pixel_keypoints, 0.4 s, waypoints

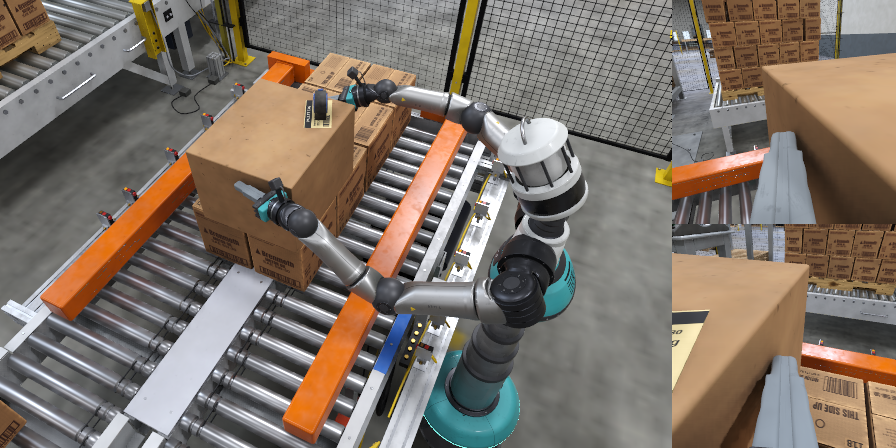R -71 -365 1551, -94 9 33, 18 -69 70, 0. L -246 -96 1307, -74 -42 53, 66 -59 46, 0. Camera 2165, 0 -65 -76

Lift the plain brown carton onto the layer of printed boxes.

R514306520476317516477312516 L442450536417418534409426533
